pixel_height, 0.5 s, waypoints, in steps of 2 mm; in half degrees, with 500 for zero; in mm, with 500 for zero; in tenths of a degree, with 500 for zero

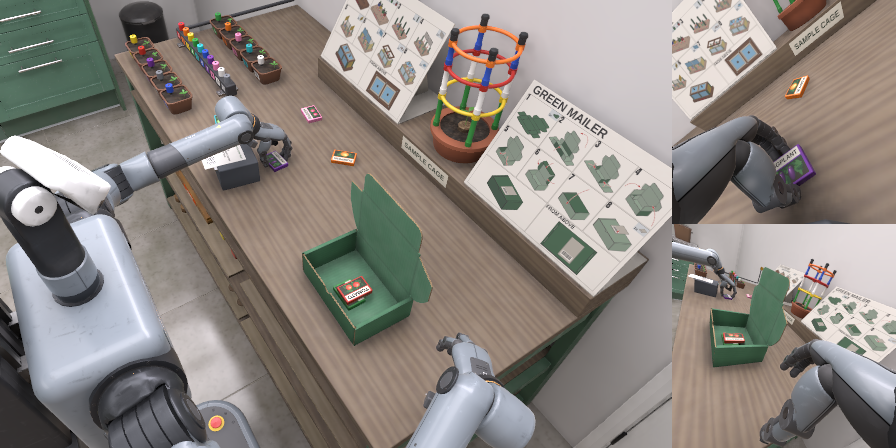R 212 869 403, -21 95 21, 26 -15 95, 78, tips 17 -1 124, 28 94 125, 6 94 125, -13 40 66. L -157 1003 1124, 1 100 -1, -81 0 -59, 42, tips 16 -17 123, 26 -75 125, 6 -75 124, -13 -41 60. Base. Camera 1819, 2 75 66, 100 -2 0

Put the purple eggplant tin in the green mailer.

R443372475t500500500i500499500m500500500r500500500 L275140440500500500486t503473494i499515497m500514496r500498497 B500500500
